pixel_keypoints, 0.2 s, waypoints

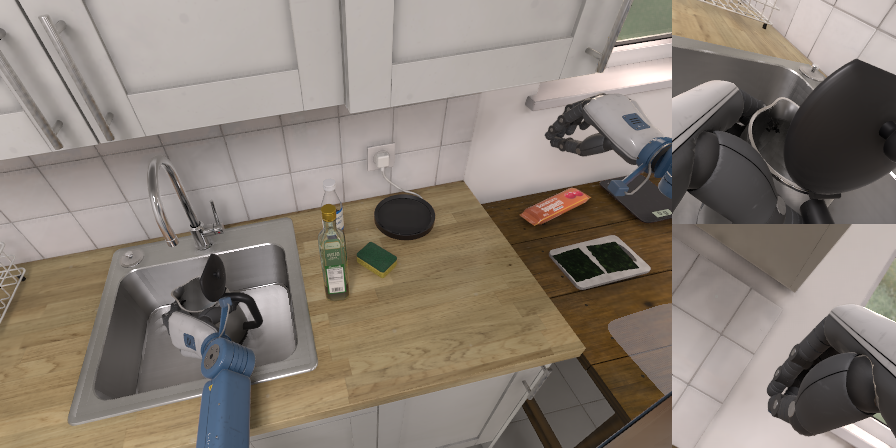R 493 -194 860, -20 1 98, -22 -97 -4, 0, tips 21 58 176, 30 74 178, 6 72 177, -18 74 173, -39 77 155. L -335 207 1013, 3 -23 97, 100 -4 -4, 119, tips 22 2 178, 29 -136 179, 5 -140 178, -18 -139 172, -40 -137 151. Camera 805, -7 -71 -70

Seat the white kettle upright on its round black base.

R766347500t500502499i500498499r500501500l500501500 L353647494394612495348615495t498464502i499517502m500512500r500508501l501499500
